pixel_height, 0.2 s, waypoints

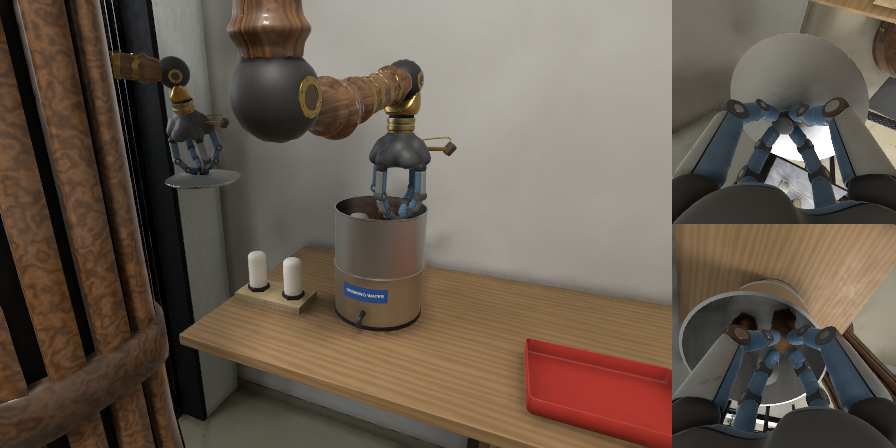R 139 244 838, 0 100 0, -73 0 -69, 23, tips 0 -22 179, 21 0 179, 0 21 179, -23 1 180. L -415 198 1173, 6 94 32, 61 23 -76, 27, tips 0 24 176, 23 0 176, -1 -23 176, -24 0 176. Camera 518, 0 31 95, 100 0 0

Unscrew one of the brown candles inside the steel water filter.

R396209277501503500496t500501499i500496500m500498499r507501497 L201166321500500500485t500477485i465496475m502535476r537500474
